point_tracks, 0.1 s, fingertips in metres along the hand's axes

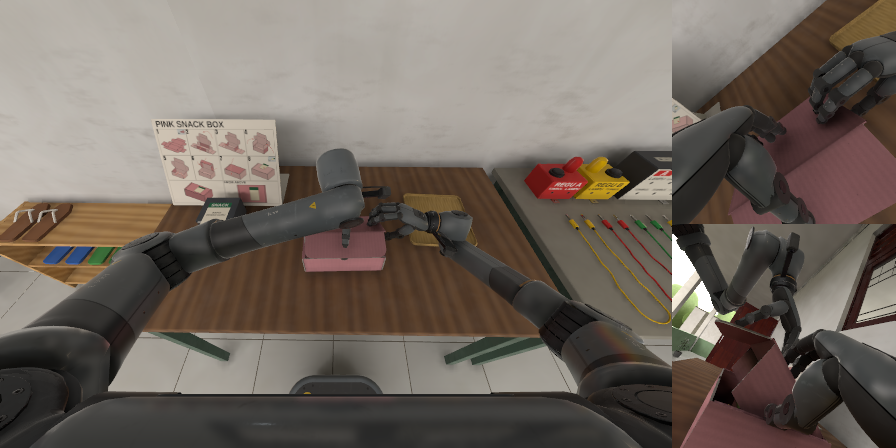R 123 16 665, -83 37 41, -55 -64 -53, 50, tips 18 18 123, 27 87 125, 6 81 124, -15 77 121. L 22 10 604, 1 82 57, 2 57 -82, 96, tips 17 13 122, 29 -104 124, 6 -106 125, -18 -106 121. Base. Head 0 52. Camera 1426, 0 -62 -78
0: (417.9, 212.7, 0.615)
1: (382.6, 235.9, 0.683)
2: (371.8, 220.8, 0.646)
3 thumb: (0.018, 0.018, 0.123)
4 index: (0.027, 0.087, 0.125)
5 middle: (0.006, 0.081, 0.124)
6 ring: (-0.015, 0.077, 0.121)
10: (343.5, 185.3, 0.536)
11: (344.4, 240.7, 0.557)
12: (342.1, 215.1, 0.652)
13 thumb: (0.017, 0.013, 0.122)
14 index: (0.029, -0.104, 0.124)
15 middle: (0.006, -0.106, 0.125)
16 ring: (-0.018, -0.106, 0.121)
base: (0.000, 0.000, 0.000)
head: (0.000, 0.899)

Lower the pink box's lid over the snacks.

0: (416.3, 214.5, 0.621)
1: (381.7, 237.7, 0.690)
2: (370.4, 222.0, 0.651)
3 thumb: (0.017, 0.011, 0.123)
4 index: (0.027, 0.081, 0.125)
6 ring: (-0.015, 0.078, 0.121)
10: (343.3, 185.1, 0.538)
11: (344.2, 240.4, 0.558)
12: (342.0, 214.9, 0.653)
14 index: (0.029, -0.105, 0.124)
15 middle: (0.006, -0.106, 0.124)
